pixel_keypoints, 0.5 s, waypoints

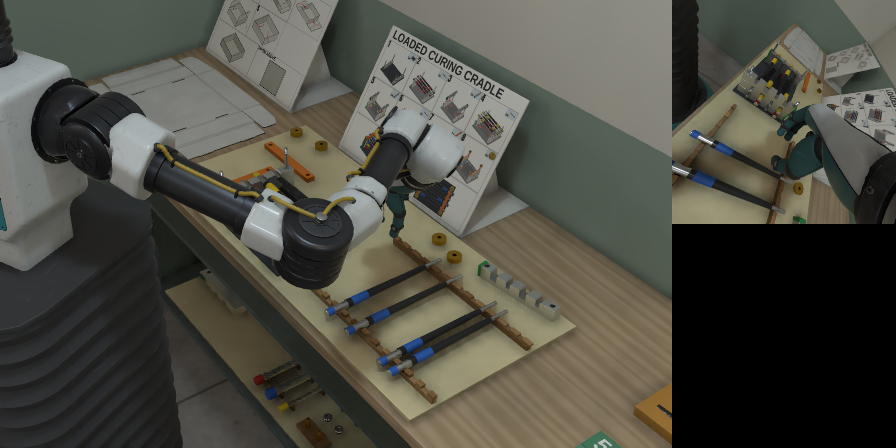R 87 0 1661, 0 81 59, -57 -49 66, 32, tips 15 23 124, 24 70 125, 7 71 125, -10 41 65, -21 39 59. Base. Camera 1138, 0 -81 -59

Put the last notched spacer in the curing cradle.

R549413500555508501539488499t500500500i500500500m500500500r500500500l501500499 B496472500
